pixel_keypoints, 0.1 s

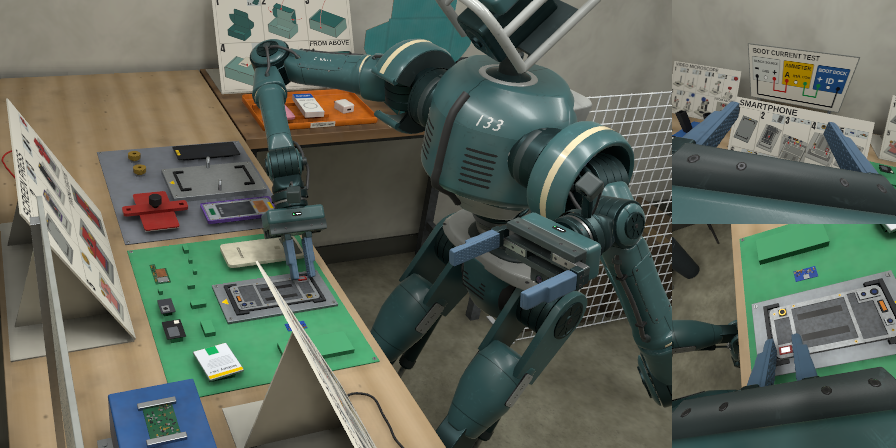R -62 90 1464, 17 98 -14, -92 11 -37, 21. L 184 60 919, -84 30 -46, -54 -36 76, 110. Base. Camera 862, 10 -85 -51

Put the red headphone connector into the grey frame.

R455476499478567501453572498
